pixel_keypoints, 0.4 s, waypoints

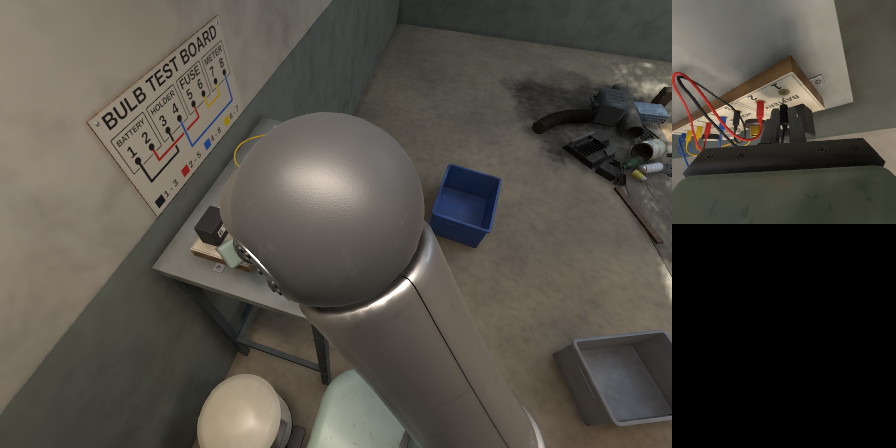R -212 40 719, -43 5 90, -74 55 -39, 11. Camera 1504, 0 -58 -81

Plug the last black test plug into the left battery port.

R414528503408524499401531505
